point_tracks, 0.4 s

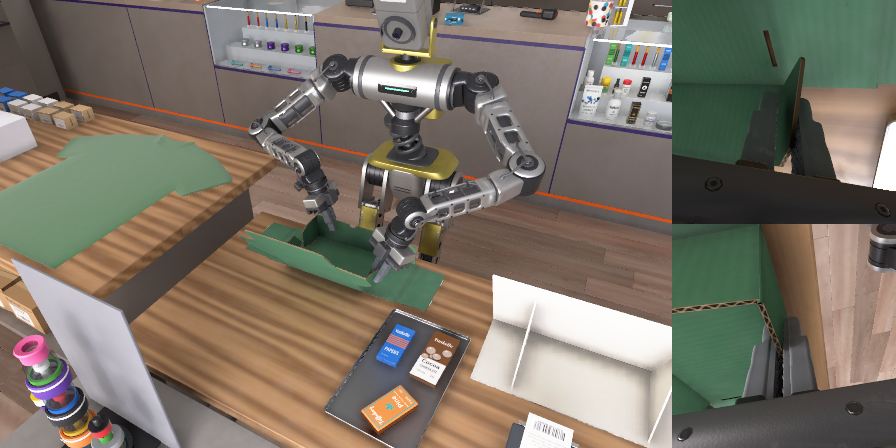R -8 5 1428, 34 84 42, 49 -54 68, 3. L 103 131 1240, -35 75 56, 56 65 -51, 12. Base. Camera 892, -4 -81 -58
0: (317.6, 189.3, 1.378)
1: (330.3, 226.8, 1.420)
2: (334.0, 222.6, 1.435)
10: (394.9, 239.9, 1.172)
11: (379.0, 278.4, 1.232)
12: (371.5, 269.7, 1.248)
base: (0.000, 0.000, 0.000)

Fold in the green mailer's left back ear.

0: (317.5, 189.5, 1.377)
1: (330.6, 226.6, 1.421)
2: (333.9, 222.9, 1.434)
10: (380.1, 225.5, 1.226)
11: (376.4, 271.4, 1.252)
12: (362.4, 265.3, 1.271)
